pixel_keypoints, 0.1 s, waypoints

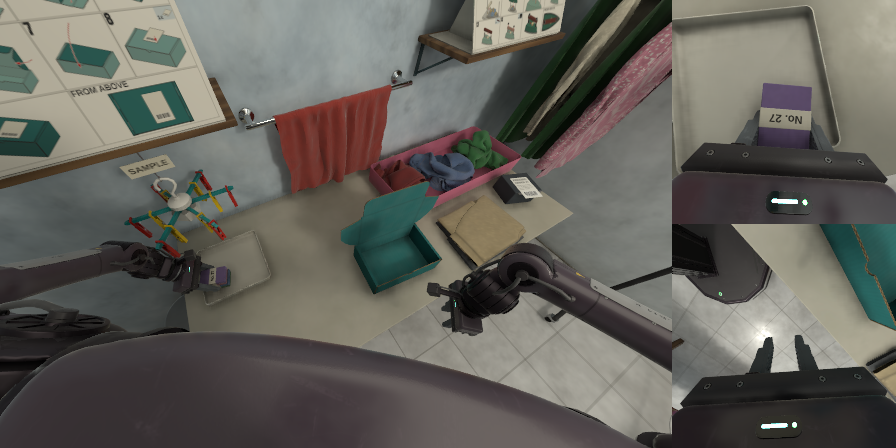R 298 248 601, -1 57 82, 21 -80 56, 30. L -412 191 769, 50 40 77, 23 80 -56, 56. Base. Head 10 55. Camera 762, 0 -57 -82

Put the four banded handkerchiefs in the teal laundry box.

R631618500610651500609622500 L343569501379594505381569495 B500501500 E495500
